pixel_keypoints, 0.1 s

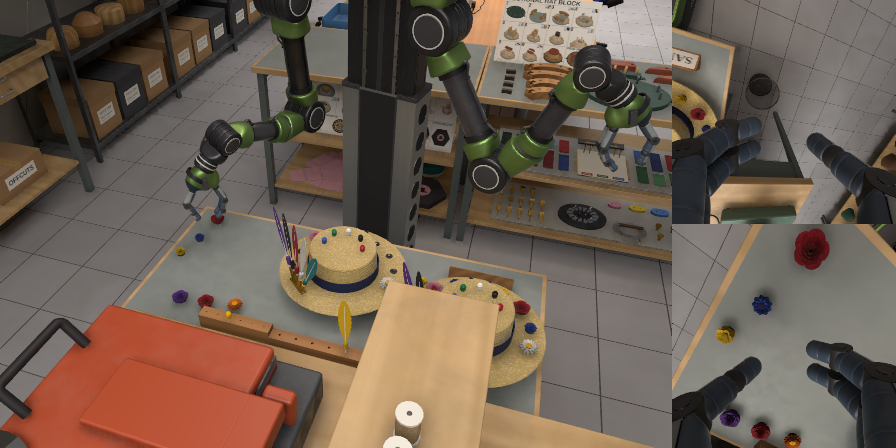R -365 -30 1597, 0 82 57, 92 -22 33, 39, tips 0 -29 145, 12 28 146, -12 28 147. L 645 -141 1247, 23 84 49, 97 -12 -23, 40, tips 0 29 146, 12 -28 146, -12 -28 146. Base. Camera 1086, -1 -78 -62

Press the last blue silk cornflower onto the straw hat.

R354443522352497527370491524t500501500i500500500m500499500 L789329500799401501775407499t500500500i500500500m500500500 B500500500
